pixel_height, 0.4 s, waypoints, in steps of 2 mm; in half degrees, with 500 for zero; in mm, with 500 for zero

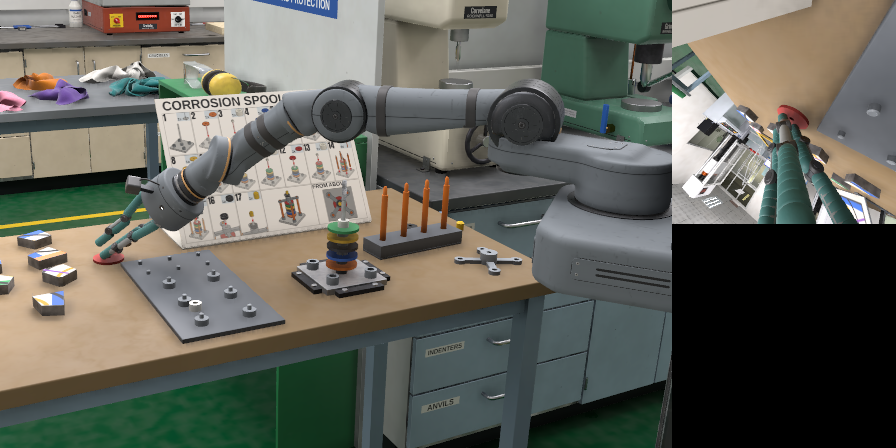R -403 576 1517, -76 62 17, 61 78 -14, 16. Camera 1401, 1 32 95, 100 -3 0

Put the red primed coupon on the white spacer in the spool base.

R096254413500499500501
